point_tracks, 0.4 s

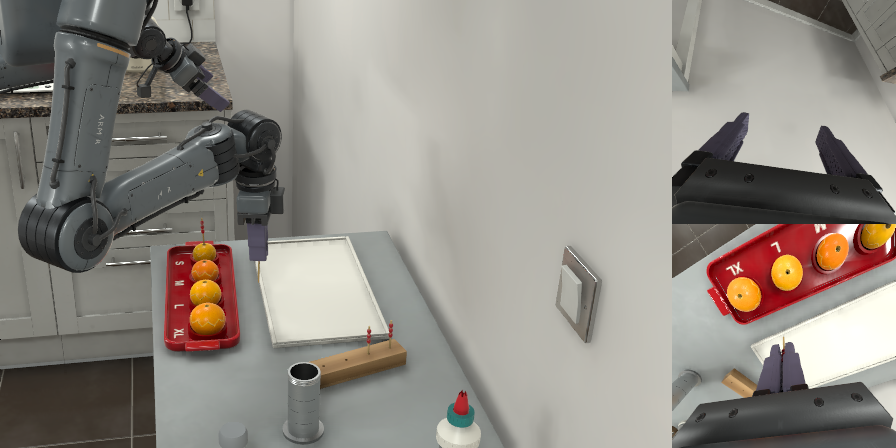R -130 46 1510, 0 89 46, 7 -46 89, 7. L -261 -284 1908, 54 39 74, -41 -65 64, 94. Base. Camera 854, 3 -89 -45
0: (254.8, 185.4, 1.455)
1: (256.5, 254.1, 1.498)
2: (258.8, 246.4, 1.522)
10: (173.7, 59.6, 1.819)
11: (203.4, 74.6, 1.945)
12: (220.8, 104.3, 1.872)
base: (0.000, 0.000, 0.000)

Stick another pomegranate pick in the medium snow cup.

0: (216.0, 167.6, 1.515)
1: (219.6, 233.8, 1.560)
2: (222.4, 226.3, 1.584)
10: (173.6, 59.6, 1.819)
11: (203.4, 74.6, 1.945)
12: (220.8, 104.3, 1.872)
